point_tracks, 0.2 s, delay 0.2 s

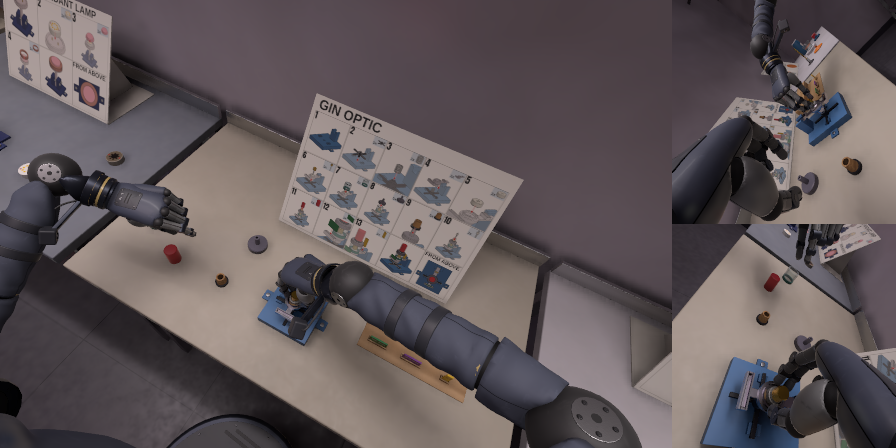R -83 151 711, -11 57 82, -74 -59 31, 23, tips 15 28 125, 24 66 126, 7 65 125, -10 41 65, -21 39 59. L -318 15 697, 36 40 84, -91 -8 42, 22, tips 15 -21 124, 15 -73 125, 7 -43 74, -10 -40 66, -22 -39 59. Camera 1647, 12 -56 -82
0: (296.3, 269.0, 0.612)
1: (302.7, 301.9, 0.704)
2: (288.2, 288.4, 0.717)
3: (0.015, 0.028, 0.125)
4: (0.024, 0.066, 0.126)
5: (0.007, 0.065, 0.125)
6: (-0.010, 0.041, 0.065)
7: (-0.021, 0.039, 0.059)
10: (128.9, 204.5, 0.596)
11: (172.6, 229.7, 0.706)
12: (187.2, 231.4, 0.688)
13: (0.015, -0.021, 0.124)
14: (0.015, -0.073, 0.125)
15: (0.007, -0.043, 0.074)
16: (-0.010, -0.040, 0.066)
17: (-0.022, -0.039, 0.059)

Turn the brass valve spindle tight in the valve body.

0: (296.5, 267.9, 0.614)
1: (305.3, 296.1, 0.712)
2: (285.2, 292.2, 0.712)
10: (129.1, 204.5, 0.596)
11: (172.7, 229.7, 0.706)
12: (187.3, 231.5, 0.688)
13: (0.015, -0.022, 0.124)
15: (0.006, -0.043, 0.073)
17: (-0.022, -0.039, 0.060)
